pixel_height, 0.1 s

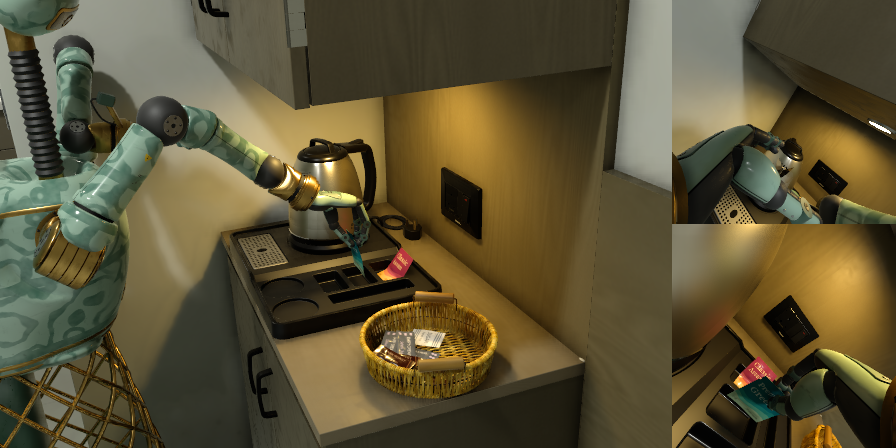R 4 487 1120, 29 96 -5, 94 -28 19, 0, tips 13 31 105, 18 43 105, 3 43 105. L -252 293 1157, 94 21 -27, -27 0 -96, 81, tips 13 10 103, 18 -89 104, 3 -89 105. Camera 582, -2 38 93, 100 6 0

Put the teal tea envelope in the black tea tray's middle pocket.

R349245085500500500501t500501499i500498499m500500500 L200136289500500500500
